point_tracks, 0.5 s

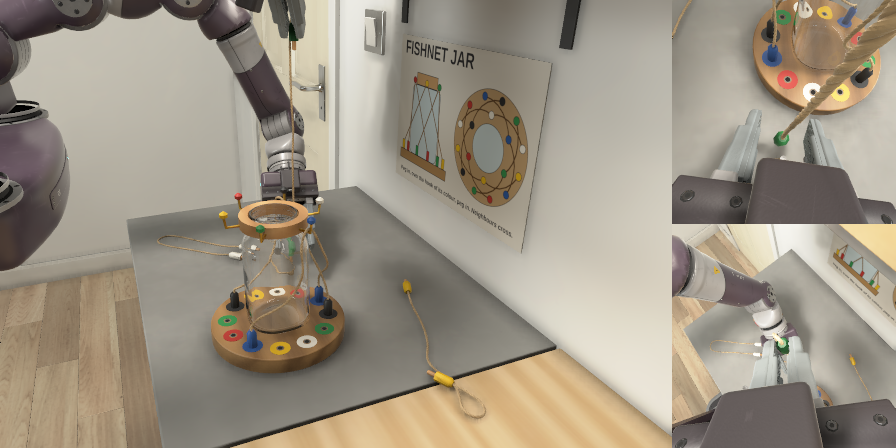R -61 -276 760, 8 39 92, 99 5 -11, 12. L -70 30 923, 12 93 -34, -98 6 -17, 44. Base. Camera 487, 0 -91 -42
0: (275.1, -49.5, 0.650)
1: (279.8, 23.8, 0.762)
2: (302.1, 24.0, 0.758)
10: (286.9, 176.5, 0.963)
11: (274.3, 242.3, 0.918)
12: (312.0, 239.6, 0.928)
base: (0.000, 0.000, 0.000)

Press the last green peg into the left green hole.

0: (275.0, -49.6, 0.650)
1: (283.8, 23.8, 0.761)
2: (298.0, 23.9, 0.759)
10: (286.9, 176.4, 0.964)
11: (287.3, 241.3, 0.922)
12: (299.1, 240.4, 0.925)
